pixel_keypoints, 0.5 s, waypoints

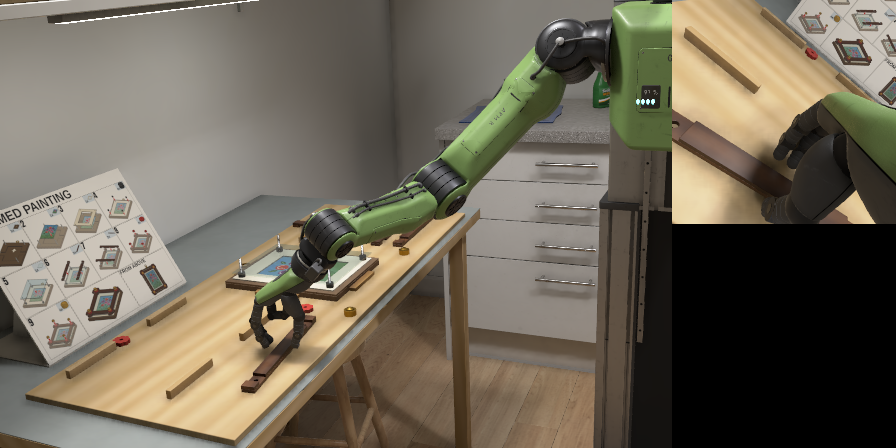R -98 204 1401, 8 95 30, -94 -3 33, 37, tips 15 20 124, 24 73 125, 6 73 125, -10 40 66. Base. Camera 648, -7 -95 -30

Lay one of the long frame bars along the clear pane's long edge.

R438588504461684503428680504t500500500i500500500m500500500r500500500 B500500500
